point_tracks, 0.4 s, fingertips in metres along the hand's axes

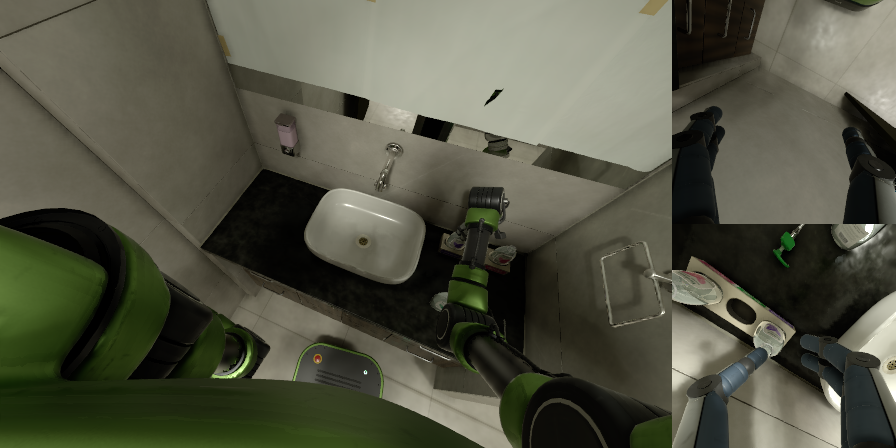R 470 33 861, 0 52 85, -95 28 -17, 36, tips 0 -27 145, 12 26 146, -12 26 146. L -551 291 799, -17 42 89, -5 90 -43, 126, tips 0 75 145, 12 -74 147, -12 -74 146. Base. Camera 955, 0 -52 -85
0: (487.0, 213.4, 0.759)
1: (475.8, 230.0, 0.866)
2: (462.1, 234.6, 0.857)
3 thumb: (0.000, -0.027, 0.145)
4 index: (0.012, 0.026, 0.146)
5 middle: (-0.012, 0.026, 0.146)
10: (146.6, 308.5, 0.692)
11: (157.6, 337.3, 0.768)
12: (173.1, 289.7, 0.831)
13 thumb: (0.000, 0.075, 0.145)
14 index: (0.012, -0.074, 0.147)
15 middle: (-0.012, -0.074, 0.146)
base: (0.000, 0.000, 0.000)

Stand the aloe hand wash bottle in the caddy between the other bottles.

0: (483.7, 240.1, 0.714)
1: (472.6, 254.4, 0.821)
2: (457.6, 259.7, 0.811)
3 thumb: (0.000, -0.028, 0.146)
4 index: (0.012, 0.028, 0.146)
5 middle: (-0.012, 0.028, 0.146)
10: (146.7, 308.4, 0.692)
11: (157.6, 337.2, 0.768)
12: (173.1, 289.6, 0.831)
15 middle: (-0.012, -0.075, 0.146)
